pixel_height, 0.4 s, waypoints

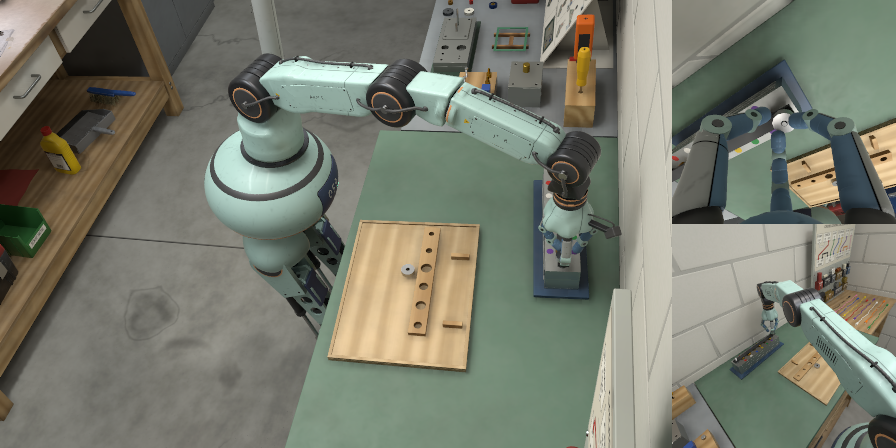R 267 1157 938, 0 100 0, -95 0 -30, 22, tips 0 -26 146, 13 7 142, -17 2 142. Base. Camera 1270, -12 72 68, 99 16 0

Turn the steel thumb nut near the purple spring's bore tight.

R562254107500406501521t500500500i512507504m491515505
